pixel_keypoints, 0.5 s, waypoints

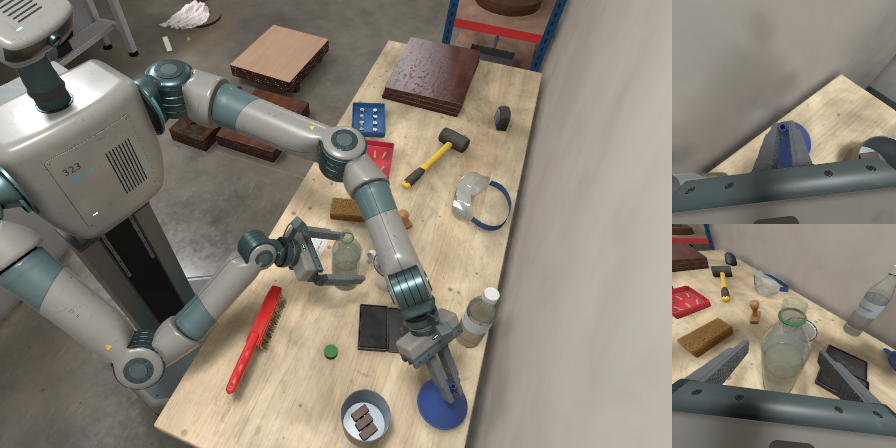R 32 84 1131, 78 11 61, 34 75 -57, 128. L 241 349 932, 39 88 29, -80 47 -37, 16. Camera 1056, 0 -61 -79

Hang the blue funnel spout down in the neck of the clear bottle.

R445524423478494429498568426 L591596448609681440617667445
